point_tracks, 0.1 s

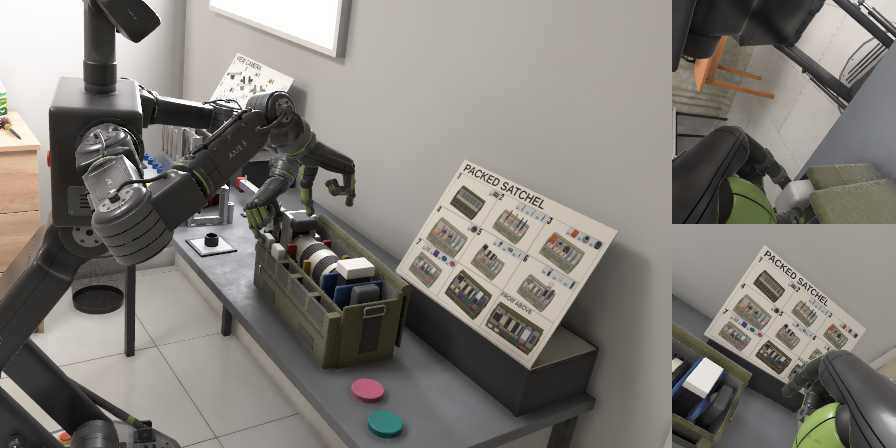R -10 -36 1270, 4 89 45, 90 -23 37, 41, tips 15 8 124, 15 85 126, 6 44 74, -10 41 66, -22 39 59. L -160 31 1650, 19 98 6, 87 -20 44, 7, tips 16 -31 124, 17 -61 126, 7 -45 63, -10 -43 56, -22 -42 51. Base. Camera 814, 12 -92 -38
0: (326.4, 140.5, 1.216)
1: (313.8, 206.9, 1.259)
2: (344.5, 199.5, 1.282)
3: (0.015, 0.008, 0.124)
4: (0.015, 0.085, 0.126)
5: (0.006, 0.044, 0.074)
6: (-0.010, 0.041, 0.066)
7: (-0.022, 0.039, 0.059)
10: (257.1, 185.8, 1.643)
11: (272.3, 234.8, 1.656)
12: (261.6, 237.2, 1.644)
13: (0.016, -0.031, 0.124)
14: (0.017, -0.061, 0.126)
15: (0.007, -0.045, 0.063)
16: (-0.010, -0.043, 0.056)
17: (-0.022, -0.042, 0.051)
base: (0.000, 0.000, 0.000)

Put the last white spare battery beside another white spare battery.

4: (0.015, 0.086, 0.126)
6: (-0.010, 0.041, 0.065)
7: (-0.021, 0.039, 0.059)
10: (257.2, 185.6, 1.643)
11: (271.0, 235.0, 1.655)
12: (263.1, 236.7, 1.646)
13: (0.016, -0.032, 0.123)
14: (0.017, -0.059, 0.125)
17: (-0.022, -0.042, 0.050)
